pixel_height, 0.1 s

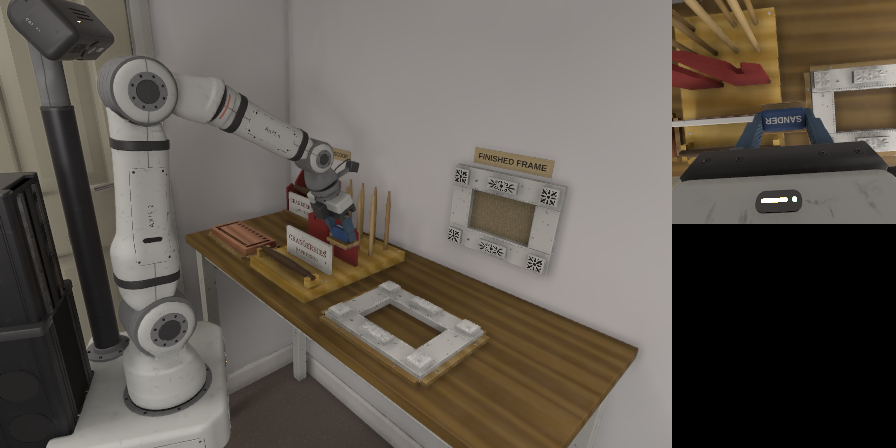R 22 399 971, 30 91 28, 66 1 -75, 55. Base. Camera 564, 1 36 93, 100 -2 0

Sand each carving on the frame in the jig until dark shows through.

R358243136500500500490 B500500500
